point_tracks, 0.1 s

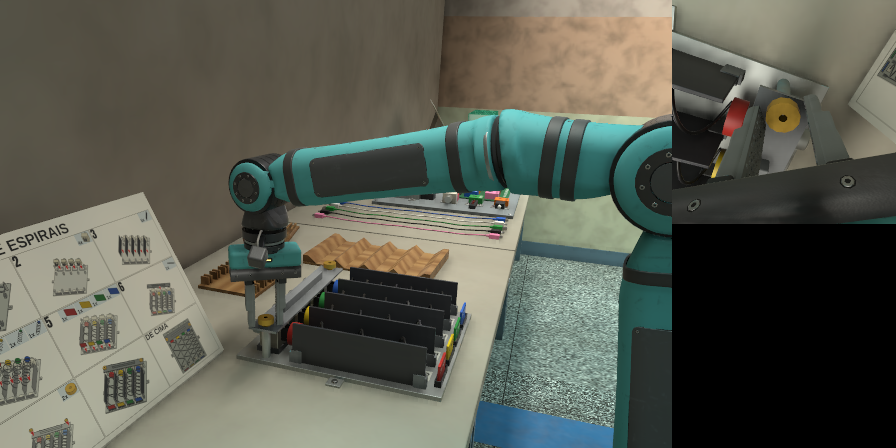R -115 152 980, -2 96 27, -97 4 -22, 34. Base. Camera 1348, 2 -96 -27
0: (263.5, 246.1, 0.947)
1: (280.9, 314.7, 0.986)
2: (247.8, 317.3, 0.974)
base: (0.000, 0.000, 0.000)

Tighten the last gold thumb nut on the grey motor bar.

0: (264.3, 246.7, 0.946)
1: (277.3, 311.4, 0.999)
2: (252.2, 321.5, 0.960)
